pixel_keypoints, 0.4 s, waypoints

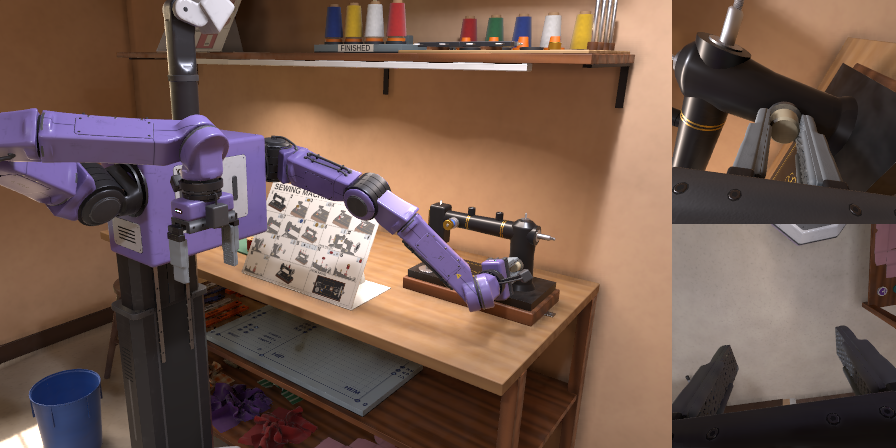R -221 72 962, -1 96 29, 63 -22 75, 94. L 453 112 1439, 62 -22 75, 20 97 12, 27. Base. Camera 1445, 1 -96 -29

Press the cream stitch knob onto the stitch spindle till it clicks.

R367460500 L656583504676567503675556505 B500500500
